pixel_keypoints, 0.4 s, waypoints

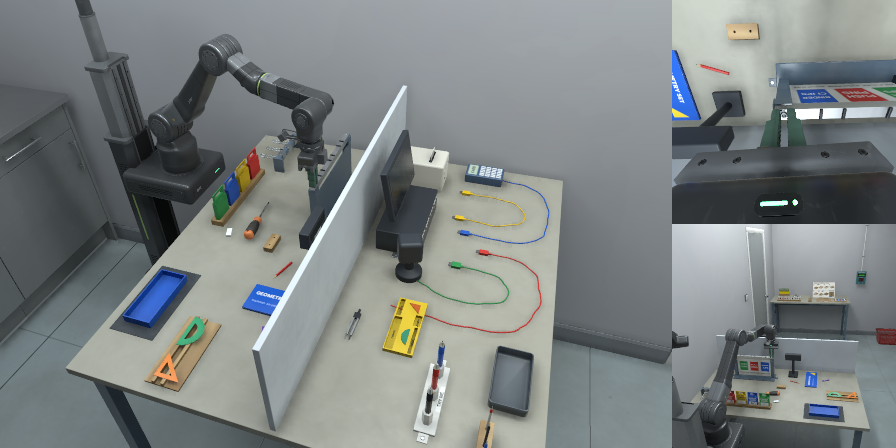R -68 -127 1645, 3 76 64, 28 -63 73, 8. Base. Camera 1162, -4 -77 -64

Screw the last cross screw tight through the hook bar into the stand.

R474386500474438505480435495 B500500500
